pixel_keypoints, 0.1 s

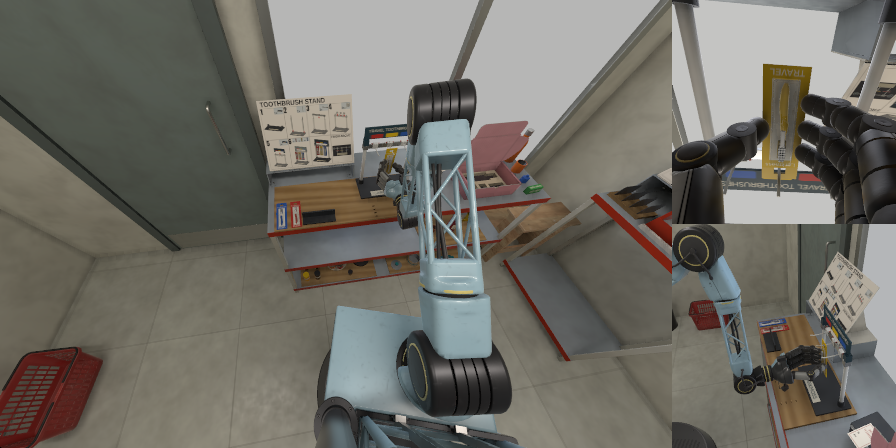R 243 -256 1018, -16 -84 52, -99 15 -7, 29, tips 0 -28 176, 30 25 178, 0 25 178, -30 24 178. Base. Camera 843, 0 -57 -82

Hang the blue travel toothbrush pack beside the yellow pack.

R560444499559414500546416499t500499500i500501500m500502500r500502500 B500500500
